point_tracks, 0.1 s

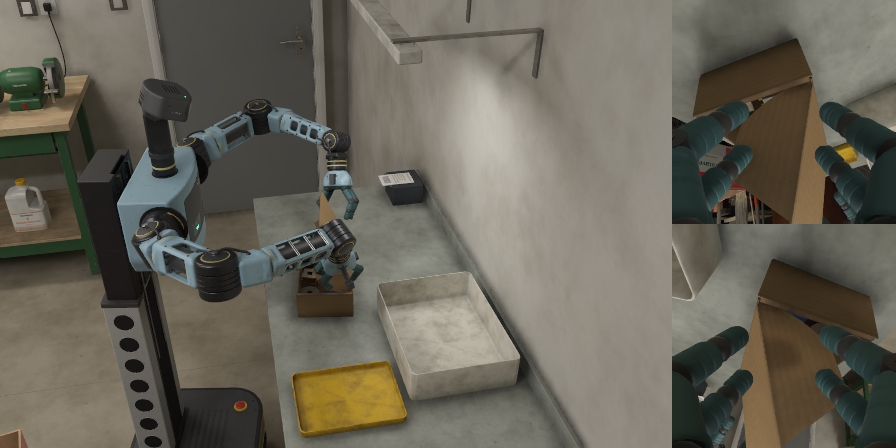R 8 135 1764, 2 47 88, -93 33 -15, 48, tips 18 -32 131, 19 32 131, -19 32 131, -19 -32 131. L 7 -26 2021, 3 100 4, 93 -1 -36, 48, tips 19 32 131, 19 -32 131, -19 -32 131, -19 32 131. Base. Camera 1222, -2 -85 -53
0: (337.3, 255.0, 1.658)
1: (350.1, 270.1, 1.769)
2: (325.9, 278.9, 1.759)
3: (0.018, -0.032, 0.131)
4: (0.019, 0.032, 0.131)
5: (-0.019, 0.032, 0.131)
6: (-0.019, -0.032, 0.131)
10: (336.2, 174.2, 2.016)
11: (347.9, 214.1, 2.008)
12: (326.7, 214.4, 2.033)
13: (0.019, 0.032, 0.131)
14: (0.019, -0.032, 0.131)
15: (-0.019, -0.032, 0.131)
16: (-0.019, 0.032, 0.131)
base: (0.000, 0.000, 0.000)

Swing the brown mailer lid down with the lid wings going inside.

0: (337.1, 254.2, 1.662)
1: (350.0, 269.2, 1.774)
2: (325.7, 278.0, 1.763)
4: (0.019, 0.033, 0.131)
6: (-0.019, -0.033, 0.131)
10: (336.2, 175.3, 2.011)
11: (347.9, 215.2, 2.004)
12: (326.6, 215.5, 2.029)
13: (0.019, 0.033, 0.130)
